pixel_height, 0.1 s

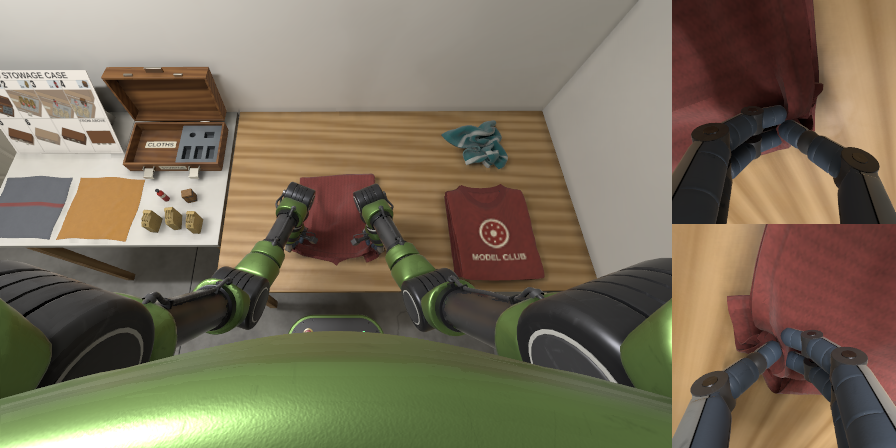R 124 984 329, -1 100 6, -48 -6 88, 0, tips 0 -10 146, 12 6 148, -12 7 147. L -133 983 335, 1 100 6, -48 6 -87, 0, tips 0 4 141, 12 -6 144, -12 -7 145. Base. Head 0 68. Camera 1021, 0 93 37, 100 0 0

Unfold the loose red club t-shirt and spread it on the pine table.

R372236057507504500500t500533479i500474485m500476486 L295234056507496500500t500482490i500516491m500517492 B500500500
